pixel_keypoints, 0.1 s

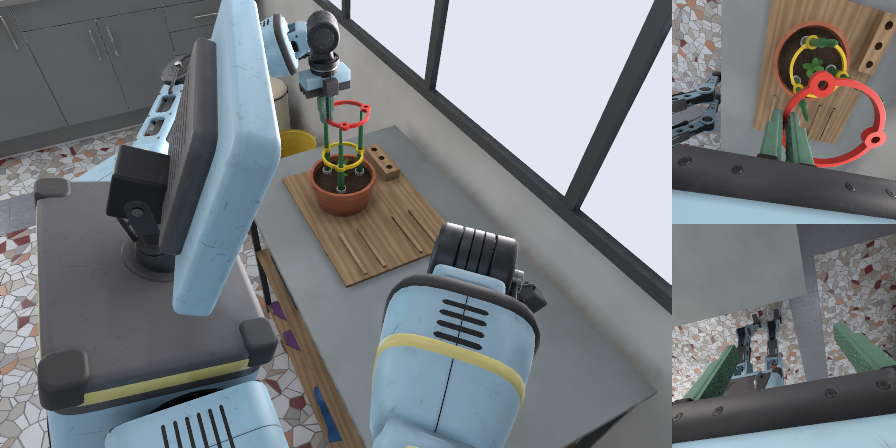R 128 183 587, 1 69 72, 42 65 -63, 110. L -24 -264 1151, 2 71 71, 91 -31 28, 6. Base. Camera 986, -1 -69 -72

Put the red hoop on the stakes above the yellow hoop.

R617638500 L485262520490327518483330520 B500500500
